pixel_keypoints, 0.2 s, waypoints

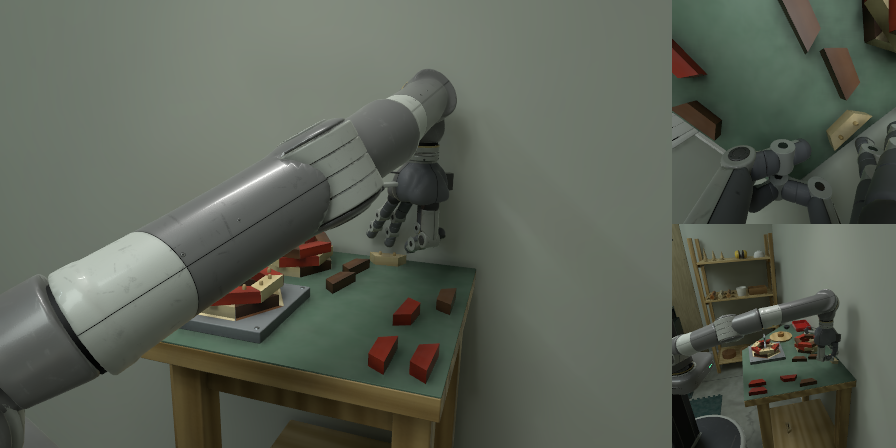R 147 59 944, -2 97 25, -37 -24 90, 63, tips 0 19 154, 30 126 155, 0 106 171, -30 -25 119. Camera 336, 1 -97 -25

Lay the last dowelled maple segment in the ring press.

R582459503589564506568544500t500499500i500500501m500500500r500500500
